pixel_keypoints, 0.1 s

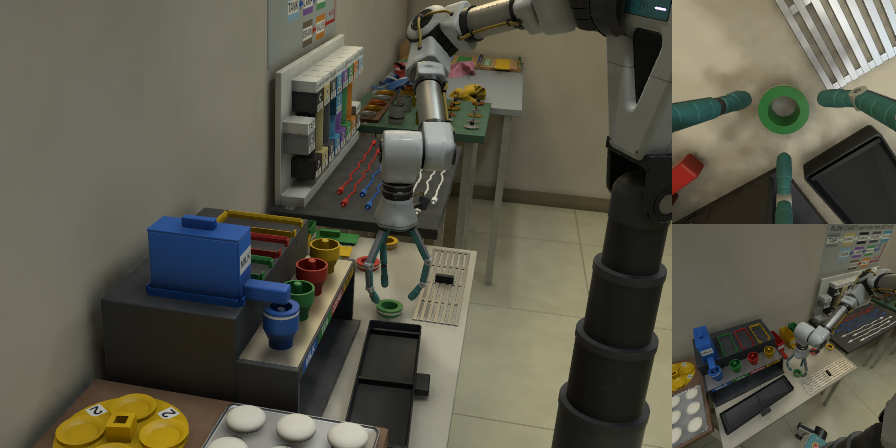R 110 135 1528, -3 93 38, 24 37 -90, 69, tips 0 -40 200, 36 20 200, -36 21 200. Base. Camera 742, 3 -93 -37

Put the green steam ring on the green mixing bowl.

R557519501547587498559614503t500506499i494497499m508495499 B500500500
